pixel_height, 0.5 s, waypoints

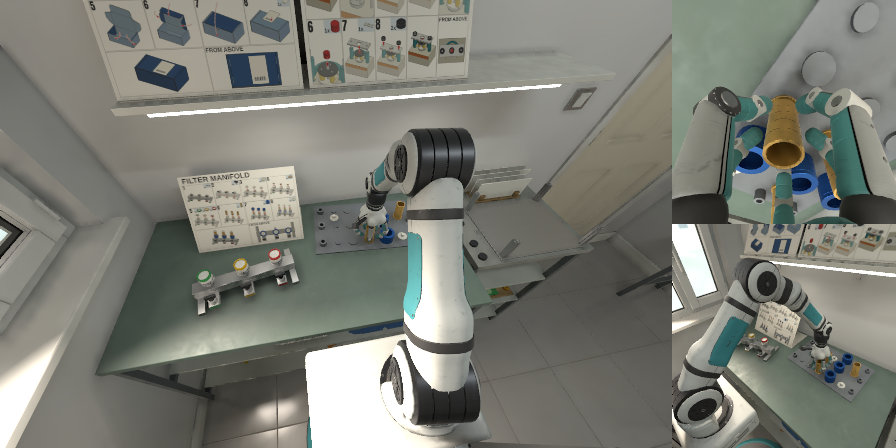R 136 755 613, 0 100 0, 17 0 99, 49, tips 0 -33 147, 31 -10 146, 19 27 147, -19 26 146, -31 -10 147. Base. Camera 817, 0 75 66, 100 0 0

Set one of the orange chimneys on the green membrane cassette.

R369231062500500500484t500510500i493503500m495493500r505495500l510504500
